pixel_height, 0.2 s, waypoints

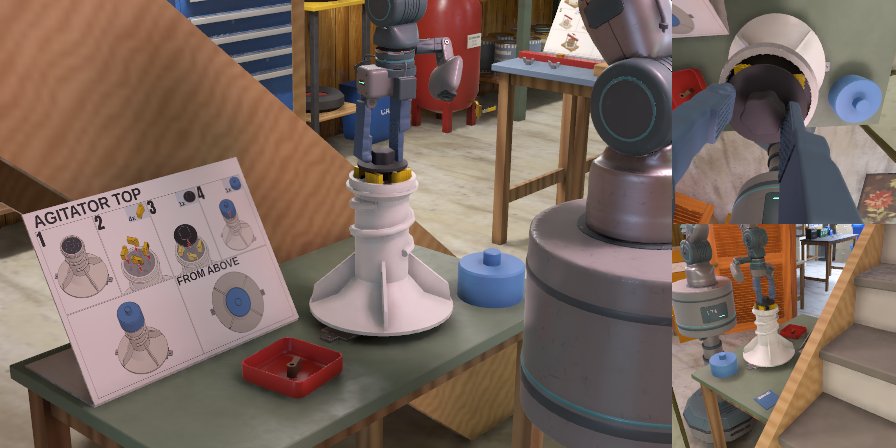R 92 485 1716, -1 100 1, 89 0 45, 47. Base. Camera 778, 0 34 94, 100 0 0

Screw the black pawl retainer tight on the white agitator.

R393153293500551500453 B501499500
